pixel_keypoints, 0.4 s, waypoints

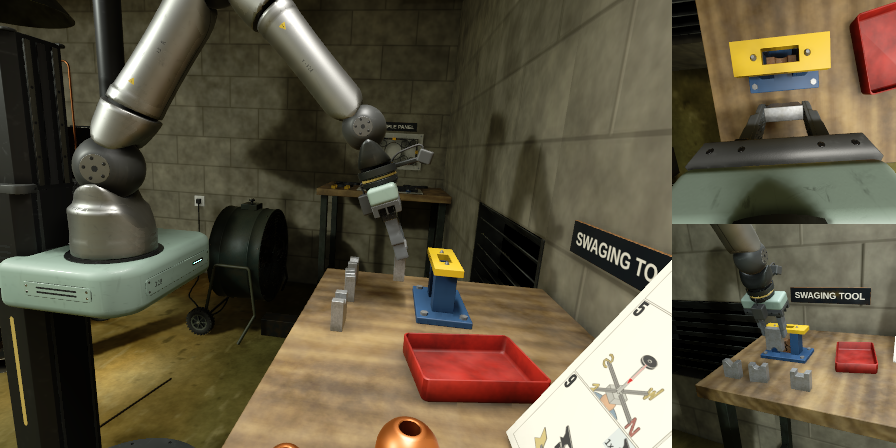R 117 44 673, 31 94 13, -16 19 -97, 50. Camera 278, 5 -98 -20

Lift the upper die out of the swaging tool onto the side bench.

R541479514560564506559580522
